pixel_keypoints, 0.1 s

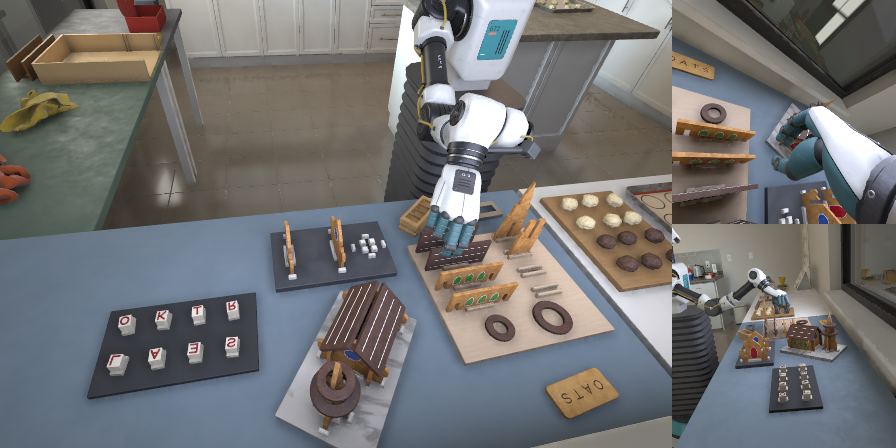R 204 36 653, -13 78 62, -21 58 -78, 22, tips 15 28 124, 24 65 125, 6 65 125, -10 40 66, -22 39 60. Base. Camera 624, 4 -71 -70

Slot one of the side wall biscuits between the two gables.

R657462497626533494631554500t500500500i499499500m500499500r500500500l500500500 B500500500
